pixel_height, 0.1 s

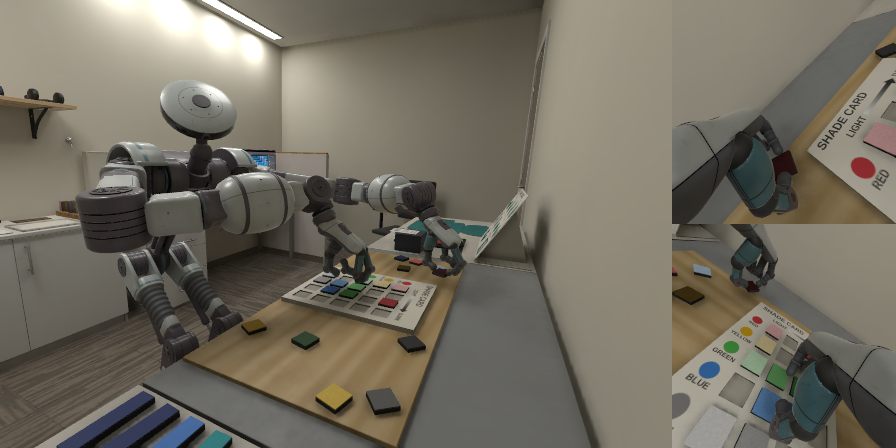R 36 322 852, -7 100 4, 89 8 -45, 27, tips 24 26 133, 24 92 137, 9 54 92. L 328 323 933, 0 100 -1, -67 0 74, 19, tips 24 -30 133, 25 -85 136, 9 -55 79. Base. Camera 368, 1 19 98, 100 -3 0

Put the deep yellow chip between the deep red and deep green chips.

R336280051500507500499t500500500i500498498m500500500 L434274050500493500485t500495498i501507498m500500500 B500500500
